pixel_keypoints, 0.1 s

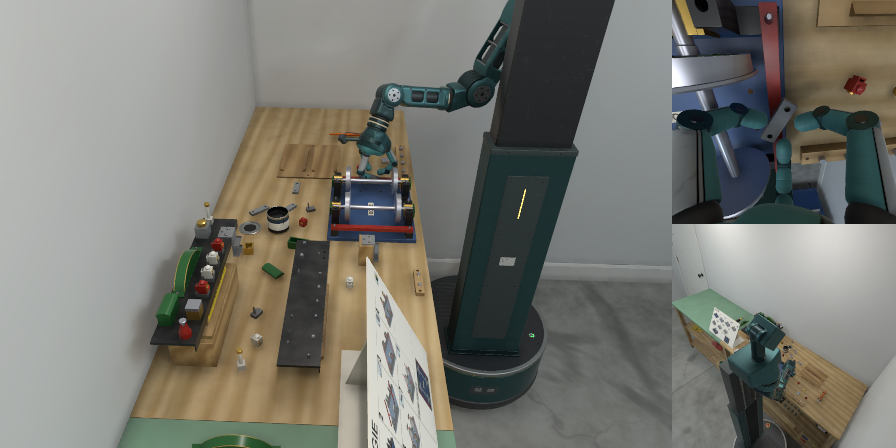R 108 -149 1604, -1 75 66, 56 -54 63, 33, tips 0 -29 136, 19 11 136, -20 11 135. Base. Camera 854, 1 -81 -58

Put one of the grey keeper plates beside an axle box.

R537369496529427494540413498t500496500i507504500m494504500 B500500500
